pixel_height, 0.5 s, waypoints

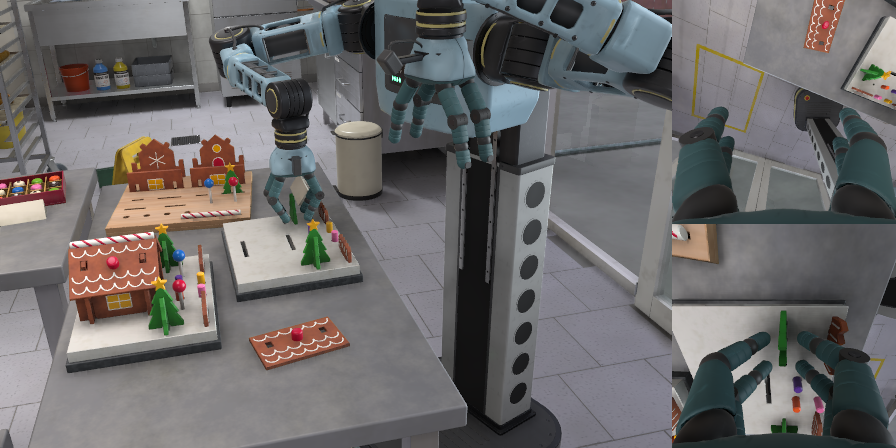R -101 506 1185, -2 100 0, 97 2 26, 27, tips 18 -22 130, 19 22 131, -19 21 131, -19 -21 131. L 120 262 823, 0 100 0, -56 0 83, 112, tips 19 66 131, 19 -66 131, -19 -66 131, -19 66 131. Base. Camera 563, -2 41 91, 100 4 0

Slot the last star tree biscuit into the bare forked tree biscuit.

R291185107500493500501t500499500i500501500m500500500r500501500 L437141300500500500500 B500500500
